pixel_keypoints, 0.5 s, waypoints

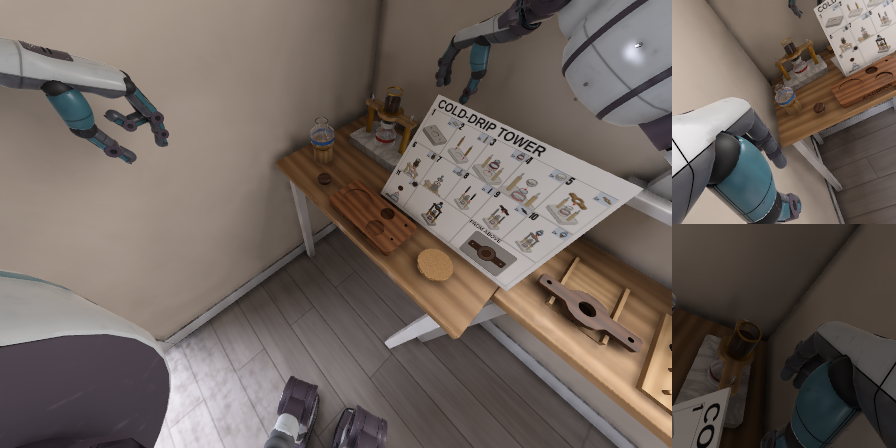R 313 -363 595, 1 50 86, -38 -80 47, 69, tips 21 13 153, 30 103 155, 6 103 155. L -355 -145 410, 0 55 84, -66 63 -41, 22, tips 21 -29 154, 22 -87 155, 9 -55 93. Base. Camera 555, 0 -55 -83

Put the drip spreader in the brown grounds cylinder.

R725293398697384427668345426t500500500i500499500m500500500 L245272500296388502316374497t501500500i501500500m500500500 B500500500
